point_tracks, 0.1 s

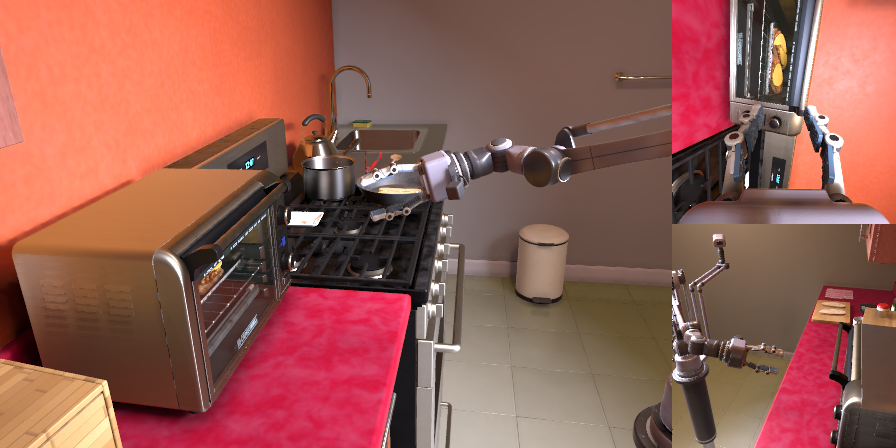R 69 -48 996, -95 31 5, -31 -88 -37, 56. Camera 587, -5 -93 -35
0: (437.1, 175.3, 0.990)
1: (379.3, 214.9, 1.011)
2: (367.4, 177.3, 0.982)

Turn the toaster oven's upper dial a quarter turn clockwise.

0: (416.0, 187.9, 1.024)
1: (357.6, 218.8, 1.056)
2: (348.5, 184.6, 1.019)
